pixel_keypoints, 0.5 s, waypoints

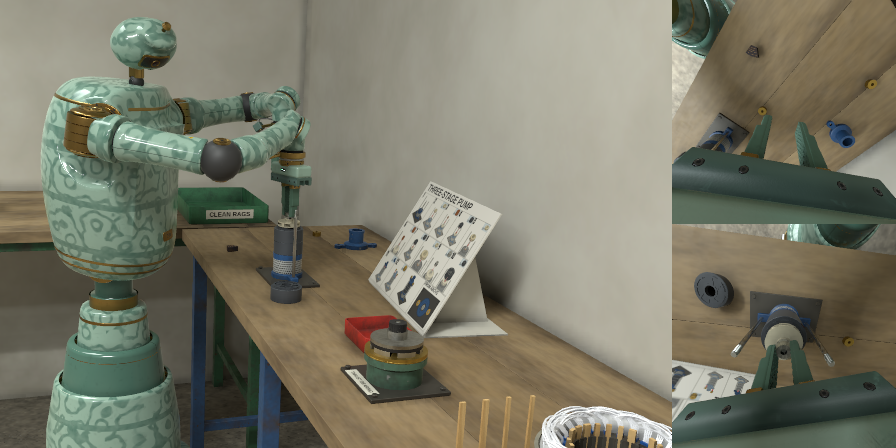R -117 -32 2007, -5 98 20, -63 -19 75, 18. L -157 -137 2273, -5 98 21, 68 -12 73, 34. Base. Camera 1412, 5 -98 -20

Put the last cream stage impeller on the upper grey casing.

R455410500451482503455480498 L446365501451426500438428500 B500500501
